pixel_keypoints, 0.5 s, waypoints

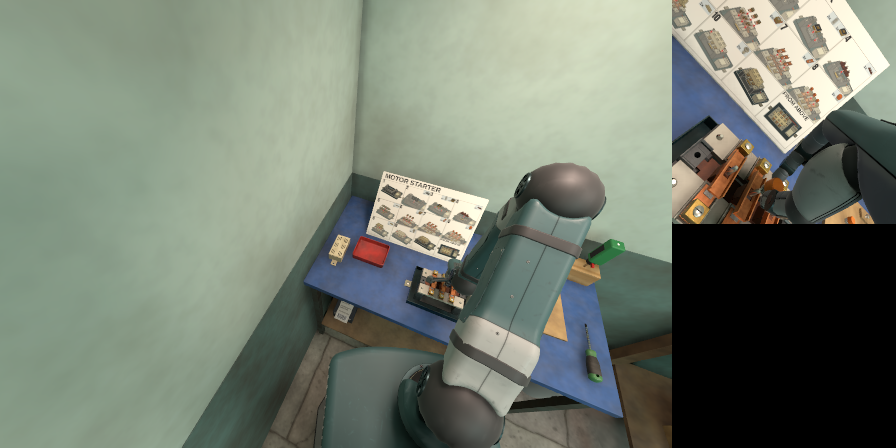R 401 200 897, 10 64 76, 40 -72 56, 4, tips 15 33 124, 16 58 125, 6 45 62. Base. Camera 956, 0 -63 -78

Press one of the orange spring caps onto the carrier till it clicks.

R618556508609585511610581504t501506498i501493498m500500500 B500500500
